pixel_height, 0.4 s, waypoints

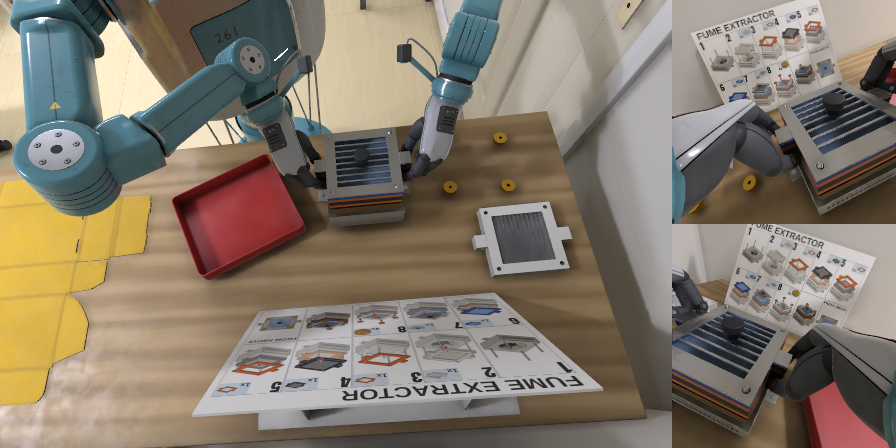R -83 619 346, 43 90 0, 5 -3 -100, 9, tips 15 29 124, 15 62 125, 7 44 65. L 71 619 356, -44 90 -6, -7 3 100, 9, tips 15 -29 124, 16 -63 125, 6 -44 64. Base. Camera 705, -8 92 37, 100 9 0

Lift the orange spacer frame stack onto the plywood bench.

R319173092500500499491t501514496i502486496m500501498 L404164092500500500491t501487496i502513496m500499498 B500500500
